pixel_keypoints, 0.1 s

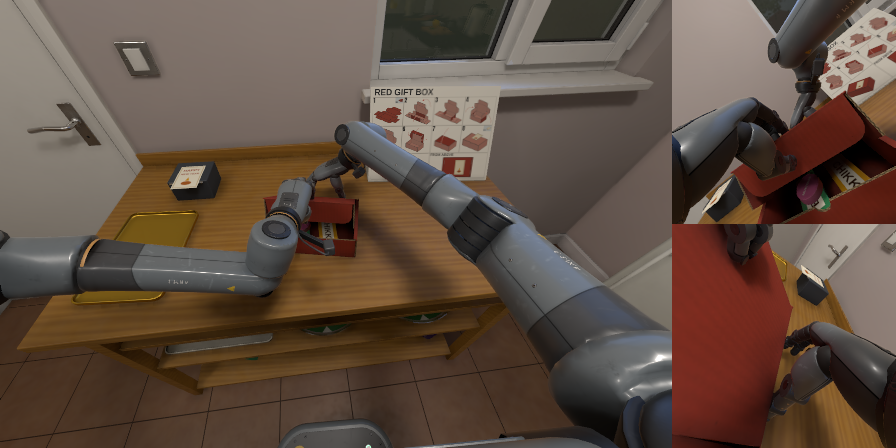R -28 -78 755, -1 71 71, -97 -17 16, 91, tips 16 -8 123, 28 100 125, 6 100 125, -17 100 121. L -70 -46 599, 4 11 99, -6 99 -11, 28, tips 16 -26 123, 25 -69 125, 6 -71 124, -14 -68 121. Base. Head -4 47. Camera 1404, 0 -68 -73

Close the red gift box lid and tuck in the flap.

R489408501506464502473456500t503503501i500499500m500500500r500500500 L460459510469485511471459507t501500500i500501500m500500500r500501499 B500500500
